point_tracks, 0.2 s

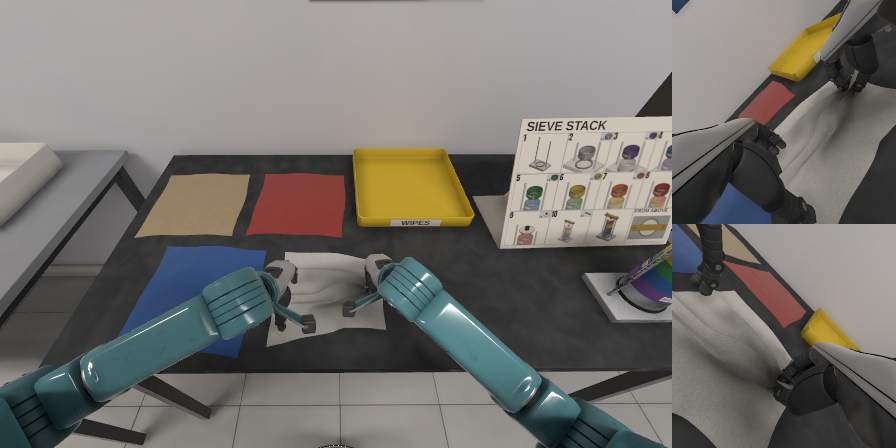R 81 145 619, 0 67 74, -7 -74 67, 0, tips 17 49 120, 22 63 125, 4 63 124. L -98 152 570, 0 68 74, -7 74 -67, 85, tips 15 3 125, 21 -97 125, 4 -97 125. Base. Head 0 48. Camera 1352, 0 -67 -74
0: (378.9, 258.0, 0.530)
1: (373.4, 294.3, 0.612)
2: (372.0, 286.0, 0.626)
3: (0.017, 0.049, 0.120)
4: (0.022, 0.063, 0.125)
5: (0.004, 0.063, 0.124)
10: (276.5, 265.4, 0.481)
11: (280.3, 325.4, 0.534)
12: (290.2, 276.9, 0.605)
13: (0.015, 0.003, 0.125)
14: (0.021, -0.097, 0.125)
15: (0.004, -0.097, 0.125)
base: (0.000, 0.000, 0.000)
head: (0.001, 0.839)

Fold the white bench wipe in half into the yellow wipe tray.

0: (379.0, 258.0, 0.530)
1: (373.5, 294.3, 0.612)
2: (372.0, 286.0, 0.626)
3: (0.019, 0.068, 0.110)
4: (0.021, 0.046, 0.118)
5: (0.004, 0.055, 0.121)
10: (278.2, 255.1, 0.497)
11: (281.9, 314.0, 0.551)
12: (291.3, 267.9, 0.621)
